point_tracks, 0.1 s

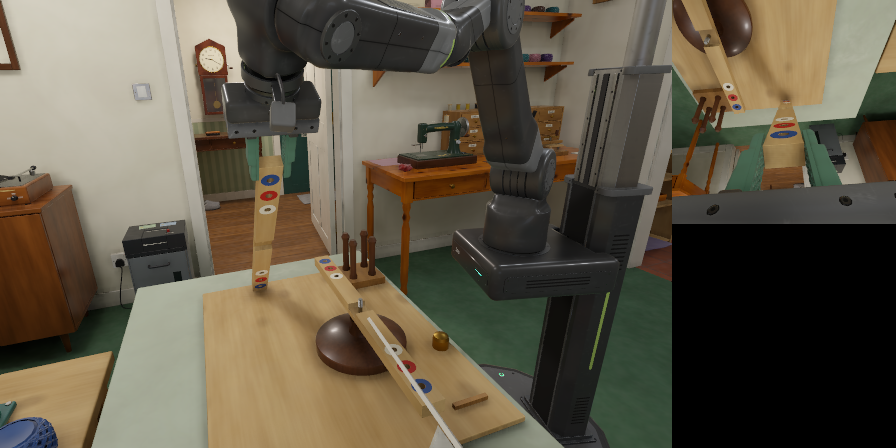R -93 -78 537, -15 65 75, -94 14 -31, 34. Base. Camera 470, -3 -94 -33
0: (271.2, 90.3, 0.447)
1: (288.0, 165.7, 0.546)
2: (250.0, 169.3, 0.529)
base: (0.000, 0.000, 0.000)

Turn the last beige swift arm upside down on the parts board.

0: (277.1, 123.0, 0.437)
1: (294.7, 201.0, 0.525)
2: (257.6, 205.7, 0.510)
